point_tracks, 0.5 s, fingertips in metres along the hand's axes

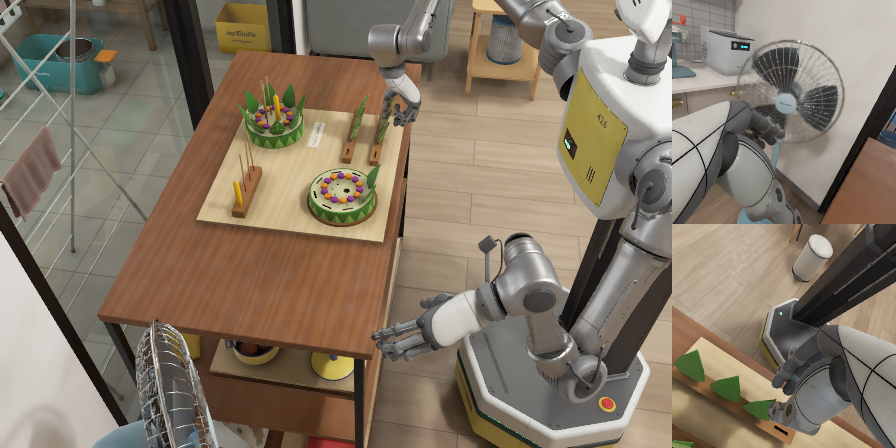R 148 -282 1687, -36 58 73, 91 38 14, 16, tips 16 35 134, 25 66 136, 7 67 135, -10 43 71. L 117 166 1113, -56 15 81, 67 -49 55, 104, tips 9 10 133, 25 -112 135, 7 -113 135, -11 -113 131. Camera 1155, -3 -69 -73
0: (411.5, 82.3, 1.600)
1: (385.1, 113.4, 1.685)
2: (397.3, 118.9, 1.690)
3 thumb: (0.016, 0.035, 0.134)
4 index: (0.025, 0.066, 0.136)
5 middle: (0.007, 0.067, 0.135)
6 ring: (-0.010, 0.043, 0.071)
10: (451.2, 316.1, 1.016)
11: (423.6, 298.8, 1.148)
12: (379.8, 339.3, 1.079)
13 thumb: (0.009, 0.010, 0.133)
14 index: (0.025, -0.112, 0.135)
15 middle: (0.007, -0.113, 0.135)
16 ring: (-0.011, -0.113, 0.131)

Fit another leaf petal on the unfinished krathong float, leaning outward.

0: (408.8, 87.2, 1.612)
1: (382.7, 117.8, 1.697)
2: (394.8, 123.2, 1.702)
10: (451.6, 315.9, 1.015)
11: (423.9, 298.6, 1.148)
12: (380.2, 339.1, 1.079)
